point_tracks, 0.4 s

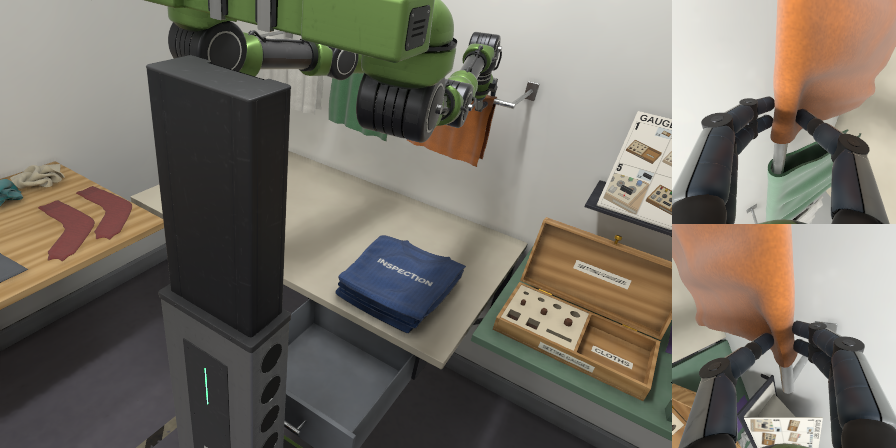R 477 -399 1615, 43 10 90, 36 -93 -7, 19, tips 0 -20 145, 12 16 147, -12 16 147. L 300 -478 1717, 42 10 90, -37 93 7, 22, tips 0 20 145, 12 -18 147, -12 -19 148. Base. Camera 1854, 8 -84 -53
0: (479.6, 83.4, 1.507)
1: (483.7, 102.4, 1.616)
2: (488.5, 90.8, 1.613)
3: (0.000, -0.020, 0.145)
4: (0.012, 0.016, 0.147)
5: (-0.012, 0.016, 0.147)
10: (414.2, 67.2, 1.608)
11: (421.9, 86.5, 1.718)
12: (426.6, 74.7, 1.715)
13: (0.000, 0.020, 0.145)
14: (0.012, -0.018, 0.147)
15: (-0.012, -0.019, 0.148)
base: (0.000, 0.000, 0.000)

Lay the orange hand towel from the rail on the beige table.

0: (479.2, 82.9, 1.499)
1: (484.5, 99.3, 1.608)
2: (487.0, 93.3, 1.606)
3: (0.000, -0.011, 0.142)
4: (0.012, 0.007, 0.144)
5: (-0.012, 0.007, 0.144)
10: (413.0, 65.9, 1.597)
11: (422.0, 82.7, 1.706)
12: (424.5, 76.5, 1.705)
13: (0.000, 0.011, 0.142)
14: (0.012, -0.008, 0.144)
15: (-0.012, -0.008, 0.144)
